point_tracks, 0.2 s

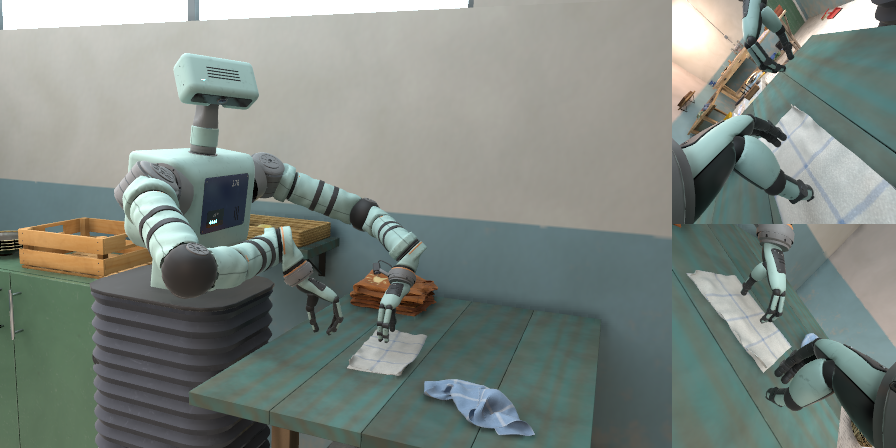R -28 222 1338, -3 99 16, 99 5 -15, 17, tips 13 25 105, 18 54 105, 3 54 105. L 119 249 1440, -4 99 15, 36 -12 92, 66, tips 13 0 105, 18 -79 105, 4 -78 105. Base. Camera 1324, 3 -99 -16
0: (323.5, 272.0, 1.318)
1: (313.6, 325.9, 1.340)
2: (330.5, 327.3, 1.335)
3: (0.013, 0.025, 0.105)
4: (0.018, 0.054, 0.105)
5: (0.003, 0.054, 0.105)
10: (389.4, 280.2, 1.422)
11: (391.8, 325.8, 1.480)
12: (381.3, 336.4, 1.400)
13: (0.013, 0.000, 0.105)
14: (0.018, -0.079, 0.105)
15: (0.004, -0.078, 0.105)
base: (0.000, 0.000, 0.000)

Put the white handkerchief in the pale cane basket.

0: (323.6, 272.0, 1.318)
1: (313.6, 325.9, 1.340)
2: (330.7, 327.3, 1.335)
10: (389.6, 286.3, 1.426)
11: (392.0, 331.7, 1.483)
12: (382.0, 342.5, 1.403)
